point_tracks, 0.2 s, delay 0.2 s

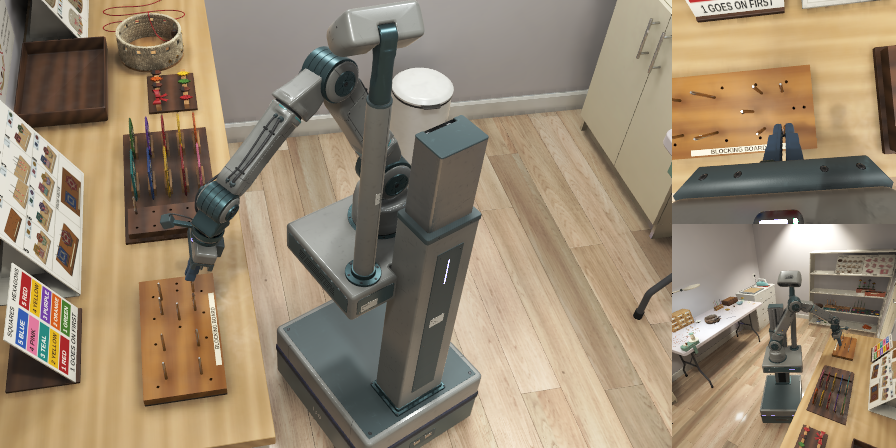R -322 110 1776, -37 69 62, -19 -71 68, 4. Base. Camera 1458, 4 -70 -71
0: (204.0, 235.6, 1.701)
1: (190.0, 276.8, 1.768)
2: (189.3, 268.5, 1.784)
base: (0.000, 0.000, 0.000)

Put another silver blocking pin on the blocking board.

0: (204.5, 238.0, 1.706)
1: (190.4, 278.3, 1.774)
2: (189.8, 271.4, 1.788)
